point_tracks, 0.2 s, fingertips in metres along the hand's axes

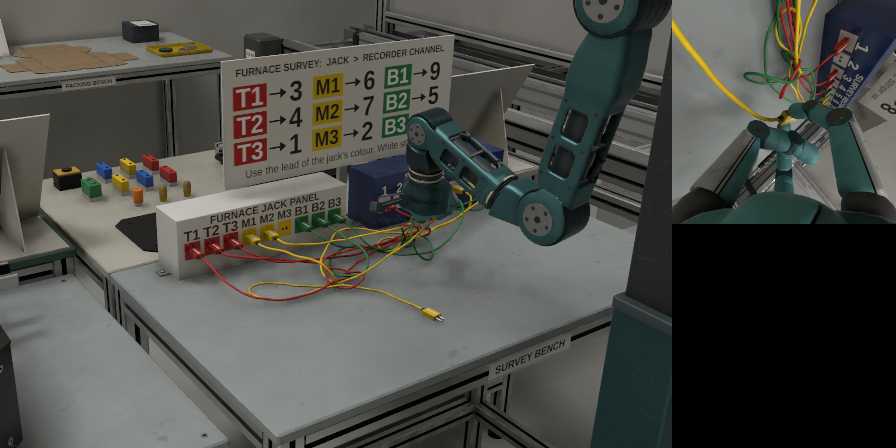R 180 -12 1683, 16 37 91, 26 -91 32, 25, tips 0 29 106, 13 8 149, -16 9 151. Base. Camera 730, 3 -92 -39
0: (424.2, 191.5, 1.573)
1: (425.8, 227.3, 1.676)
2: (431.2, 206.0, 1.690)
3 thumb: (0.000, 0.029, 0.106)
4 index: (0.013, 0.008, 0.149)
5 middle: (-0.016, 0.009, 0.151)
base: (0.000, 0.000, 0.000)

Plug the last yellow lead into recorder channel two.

0: (440.5, 188.0, 1.605)
1: (430.4, 218.8, 1.712)
2: (430.1, 204.5, 1.723)
3 thumb: (0.000, 0.030, 0.106)
4 index: (-0.001, 0.000, 0.141)
5 middle: (-0.001, 0.000, 0.142)
